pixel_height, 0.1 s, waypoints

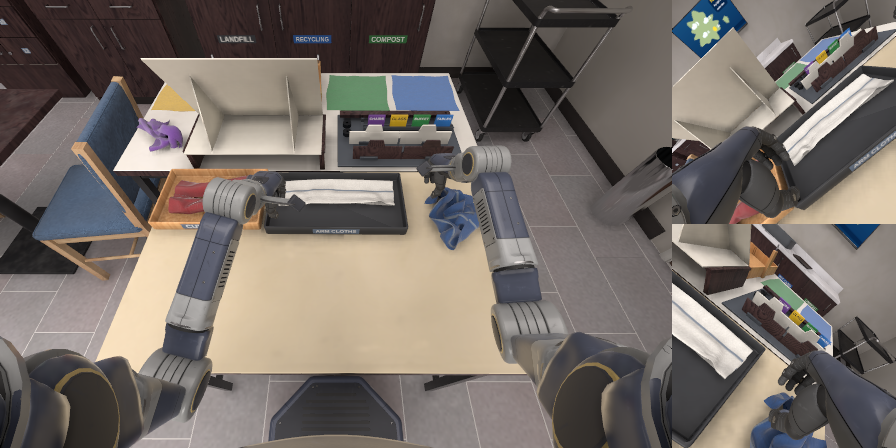R 259 598 521, -1 100 3, -7 -3 100, 35, tips 15 22 124, 21 72 125, 4 72 125, -13 72 122, -28 74 109. L -144 568 438, 1 99 14, -11 14 -98, 38, tips 15 -20 124, 21 -74 125, 4 -74 125, -13 -74 122, -28 -76 109. Base. Head 0 56. Camera 706, 0 83 56, 100 0 0

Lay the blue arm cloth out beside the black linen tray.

R433186085502500500499t500500500i500500500m500501500r500500500l500501500 L276204138500500500499t500500500i500501500m500500500r500500500l500501500 B500500500 E497499
